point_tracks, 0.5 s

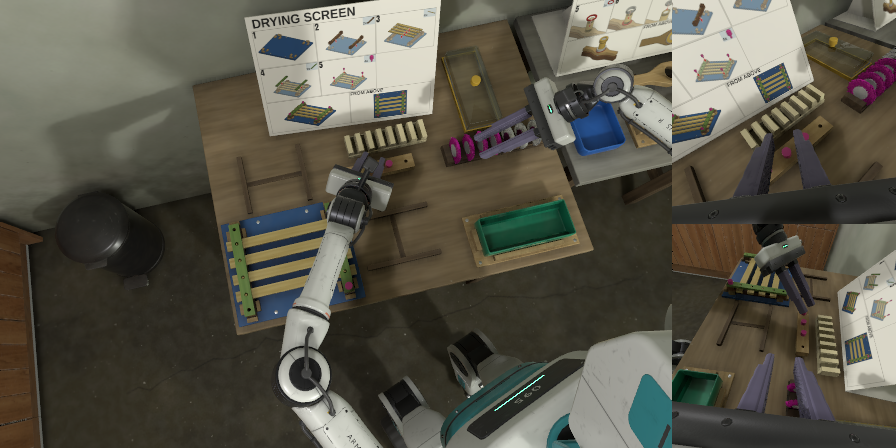R 317 -168 1018, -71 33 63, -22 -94 24, 30. L 84 -145 1097, 25 -50 83, 94 33 -9, 29. Base. Camera 1921, -1 -25 -97
0: (537.8, 118.2, 0.942)
1: (486.7, 154.8, 1.012)
2: (479.7, 133.9, 1.024)
10: (360.7, 182.3, 0.997)
11: (381.7, 163.6, 1.095)
12: (361.5, 156.9, 1.099)
base: (0.000, 0.000, 0.000)

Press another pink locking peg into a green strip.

0: (537.7, 118.2, 0.942)
1: (486.6, 154.9, 1.012)
2: (479.7, 133.9, 1.024)
10: (359.9, 182.6, 1.008)
11: (381.0, 164.1, 1.106)
12: (361.0, 157.2, 1.110)
